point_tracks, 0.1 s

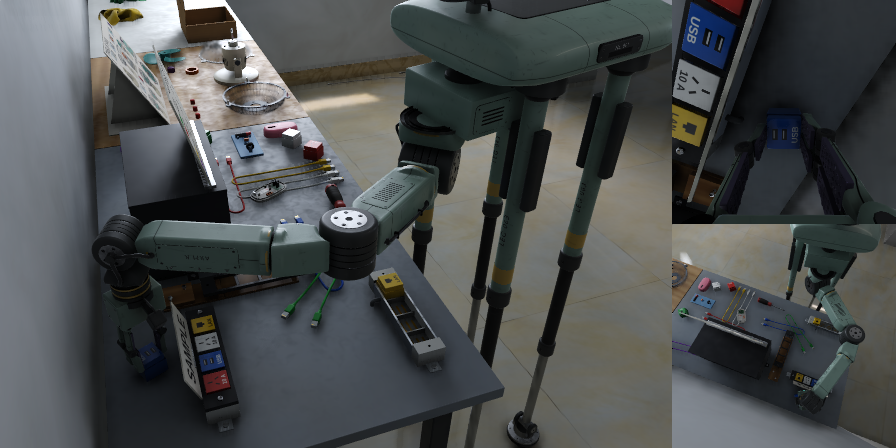R -342 230 1106, 0 82 57, -71 40 -58, 40. Base. Camera 1632, 0 -82 -57
0: (134.0, 300.6, 1.037)
1: (161.1, 341.3, 1.123)
2: (131.5, 358.7, 1.088)
base: (0.000, 0.000, 0.000)

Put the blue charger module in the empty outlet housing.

0: (131.7, 291.7, 1.025)
1: (157.9, 334.3, 1.110)
2: (130.8, 350.1, 1.078)
